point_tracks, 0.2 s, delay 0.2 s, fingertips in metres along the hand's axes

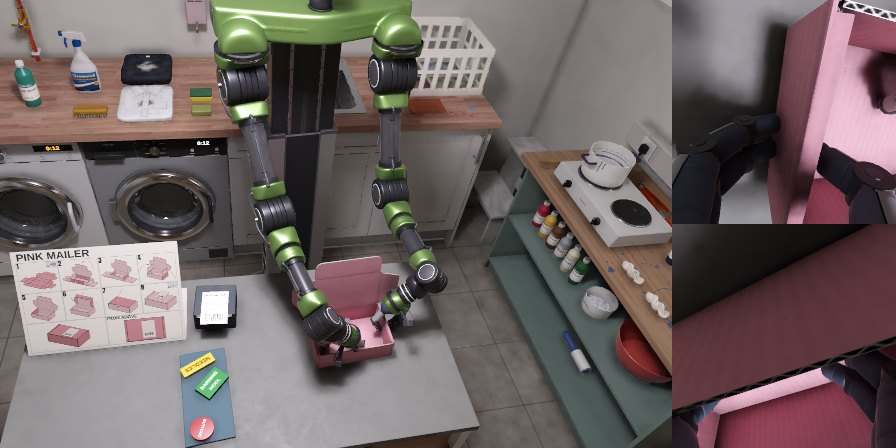R 13 352 1544, -10 38 92, -98 -17 -3, 59, tips 0 -38 146, 12 37 146, -12 38 146. L 143 317 1588, -29 74 61, -91 -1 -41, 5, tips 0 11 143, 12 -10 144, -12 -12 145. Base. Camera 1354, 9 -71 -70
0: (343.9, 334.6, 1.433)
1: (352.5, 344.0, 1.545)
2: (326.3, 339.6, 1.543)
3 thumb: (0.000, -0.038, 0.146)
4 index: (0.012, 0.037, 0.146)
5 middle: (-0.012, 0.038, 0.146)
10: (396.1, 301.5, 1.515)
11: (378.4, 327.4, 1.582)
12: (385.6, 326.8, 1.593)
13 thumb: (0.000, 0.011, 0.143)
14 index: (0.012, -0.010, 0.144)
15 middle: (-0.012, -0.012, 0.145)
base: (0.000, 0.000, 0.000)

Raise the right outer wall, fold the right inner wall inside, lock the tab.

0: (342.6, 336.6, 1.443)
1: (352.1, 345.6, 1.555)
2: (324.8, 341.4, 1.553)
3 thumb: (0.000, -0.043, 0.146)
4 index: (0.012, 0.034, 0.148)
5 middle: (-0.012, 0.038, 0.147)
10: (389.7, 303.3, 1.512)
11: (378.5, 328.9, 1.588)
12: (384.5, 327.8, 1.594)
13 thumb: (0.000, 0.002, 0.139)
14 index: (0.012, -0.004, 0.142)
15 middle: (-0.012, -0.003, 0.141)
